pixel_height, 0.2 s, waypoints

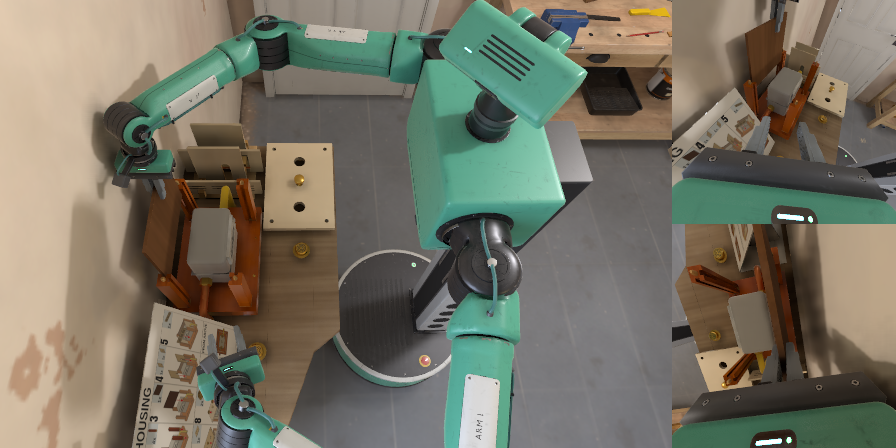R -374 930 531, 0 98 -17, -100 0 -3, 8. L -180 916 195, -29 53 79, 94 0 35, 40. Base. Camera 1283, 4 90 44, 100 -5 0

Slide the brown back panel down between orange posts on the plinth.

R162200315500500500492 L224336367 B500500500
